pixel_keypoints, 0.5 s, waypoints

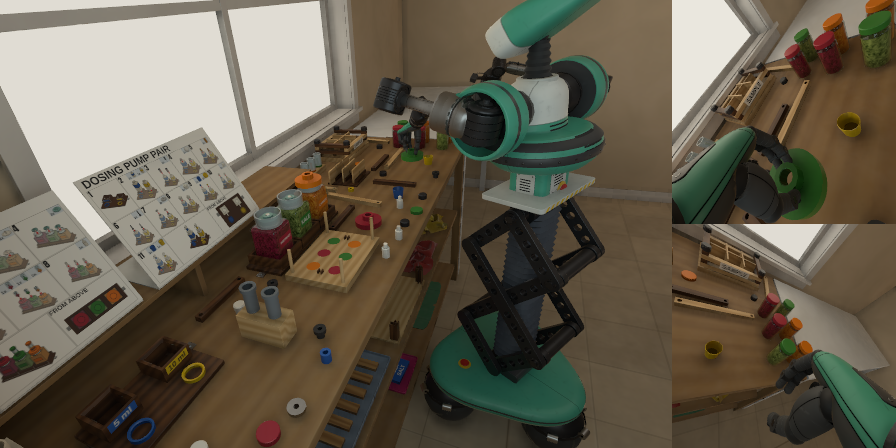R 570 -455 1652, 11 87 48, -43 -40 81, 32, tips 16 23 125, 23 70 126, 6 70 126, -10 40 66, -22 39 60. L 315 -306 1641, 11 87 48, 43 39 -81, 31, tips 15 -22 124, 24 -68 125, 6 -68 125, -10 -40 61, -21 -40 55. Base. Camera 670, -10 -87 -48

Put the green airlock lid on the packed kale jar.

R636291500638337503631334497t500500500i500500500r500500500l500500499 L559318447564365456556364441t502478494i499510498m499512496r500499496l500499497
